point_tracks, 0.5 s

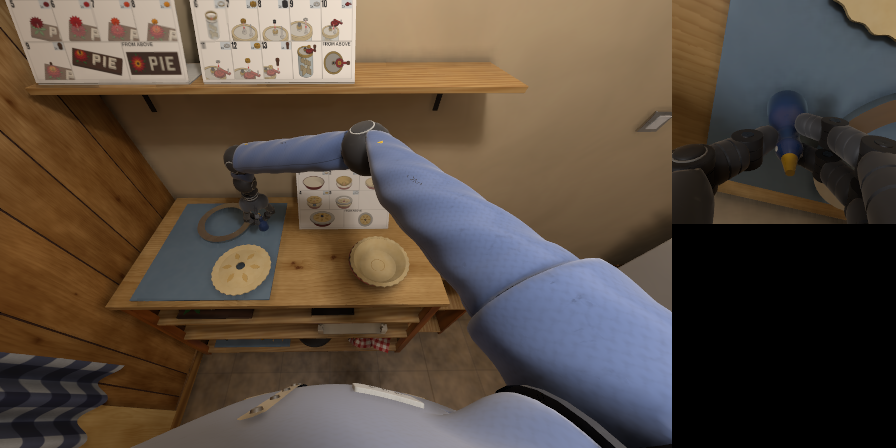R -337 -26 1027, -8 46 89, -95 23 -20, 12, tips 0 -17 176, 15 19 178, -15 17 178. Base. Head 0 49. Camera 833, 0 -66 -75
0: (253.8, 203.0, 0.921)
1: (263.9, 216.4, 1.030)
2: (256.6, 218.0, 1.024)
3: (0.000, -0.017, 0.176)
4: (0.015, 0.019, 0.178)
5: (-0.015, 0.017, 0.178)
base: (0.000, 0.000, 0.000)
head: (0.000, 0.848)

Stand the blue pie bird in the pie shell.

0: (257.0, 195.2, 0.873)
1: (265.8, 210.4, 0.981)
2: (261.1, 211.4, 0.977)
3: (0.000, -0.010, 0.174)
4: (0.015, 0.013, 0.176)
5: (-0.015, 0.013, 0.176)
head: (0.001, 0.847)
